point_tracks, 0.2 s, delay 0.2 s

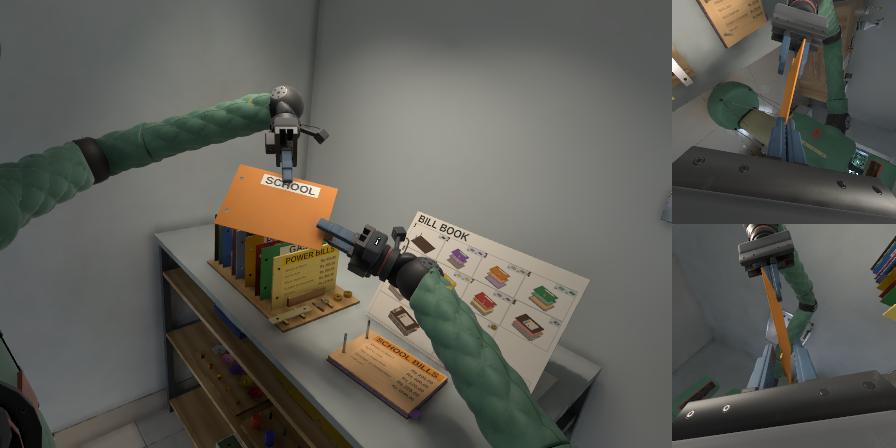R -24 11 814, -88 -45 16, -10 50 86, 25. L -100 -93 862, 8 87 -49, 10 -50 -86, 1. Base. Camera 605, 10 -93 -36
0: (377.4, 257.4, 0.794)
1: (323.3, 222.8, 0.795)
2: (321.6, 234.1, 0.833)
10: (285.0, 133.7, 0.921)
11: (286.4, 175.1, 0.853)
12: (286.4, 181.1, 0.871)
base: (0.000, 0.000, 0.000)

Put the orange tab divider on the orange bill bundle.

0: (377.4, 257.4, 0.793)
1: (322.7, 226.0, 0.805)
2: (322.0, 231.0, 0.822)
10: (285.0, 133.6, 0.921)
11: (286.5, 175.2, 0.853)
12: (286.5, 181.0, 0.871)
